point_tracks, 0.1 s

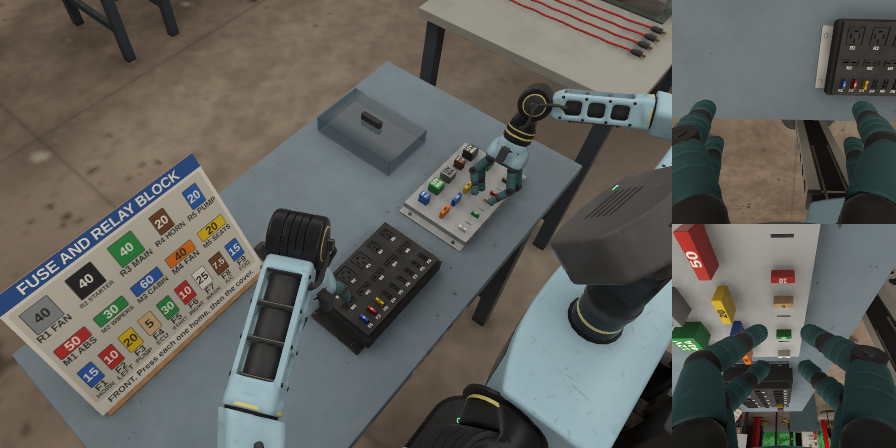R 337 -69 1205, -29 80 53, 74 54 -40, 27, tips 19 -21 131, 19 22 131, -19 21 131, -19 -21 131. L -42 145 843, 2 58 82, 66 -62 43, 112, tips 19 66 131, 19 -66 131, -19 -66 131, -19 66 131. Base. Camera 1026, -2 -58 -82
0: (511.9, 144.6, 1.142)
1: (477.8, 186.3, 1.215)
2: (496.0, 197.2, 1.196)
3: (0.019, -0.021, 0.131)
4: (0.019, 0.022, 0.131)
5: (-0.019, 0.021, 0.131)
6: (-0.019, -0.021, 0.131)
10: (303.0, 278.4, 0.745)
11: (335.9, 288.0, 0.871)
12: (278.2, 347.0, 0.815)
13: (0.019, 0.066, 0.131)
14: (0.019, -0.066, 0.131)
15: (-0.019, -0.066, 0.131)
16: (-0.019, 0.066, 0.131)
base: (0.000, 0.000, 0.000)

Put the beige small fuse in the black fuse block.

0: (510.1, 151.0, 1.163)
1: (477.0, 191.6, 1.237)
2: (494.7, 202.4, 1.218)
3: (0.019, -0.022, 0.132)
10: (302.8, 278.4, 0.745)
11: (335.8, 288.1, 0.871)
12: (278.1, 347.1, 0.815)
